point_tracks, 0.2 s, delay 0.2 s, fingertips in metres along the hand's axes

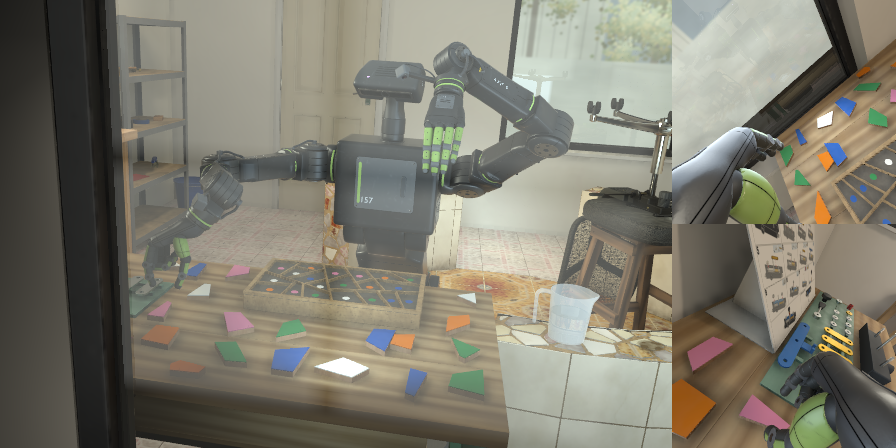R -351 118 1301, -7 100 3, -100 -7 7, 23, tips 15 20 124, 15 73 125, 6 43 74, -10 40 66, -21 39 60. L 194 -123 1273, -5 96 28, 25 -26 93, 96, tips 15 12 123, 21 -106 124, 4 -106 125, -13 -107 122, -28 -104 102. Base. Camera 559, 5 -96 -28
0: (168.0, 222.1, 1.298)
1: (174.5, 281.2, 1.300)
2: (154.0, 279.5, 1.303)
3 thumb: (0.015, 0.020, 0.124)
4 index: (0.015, 0.073, 0.125)
5 middle: (0.006, 0.043, 0.074)
6 ring: (-0.010, 0.040, 0.066)
7 little: (-0.021, 0.039, 0.060)
10: (436.8, 101.1, 1.240)
11: (434.4, 156.9, 1.328)
12: (428.3, 166.7, 1.219)
13 thumb: (0.015, 0.012, 0.123)
14 index: (0.021, -0.106, 0.124)
15 middle: (0.004, -0.106, 0.125)
16 ring: (-0.013, -0.107, 0.122)
17 little: (-0.028, -0.104, 0.102)
base: (0.000, 0.000, 0.000)

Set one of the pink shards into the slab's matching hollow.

0: (166.8, 232.8, 1.298)
1: (172.3, 292.1, 1.298)
2: (151.8, 289.9, 1.304)
4 index: (0.015, 0.074, 0.125)
5 middle: (0.006, 0.043, 0.075)
6 ring: (-0.010, 0.040, 0.067)
10: (436.9, 100.8, 1.241)
11: (434.4, 156.7, 1.328)
12: (428.3, 166.4, 1.220)
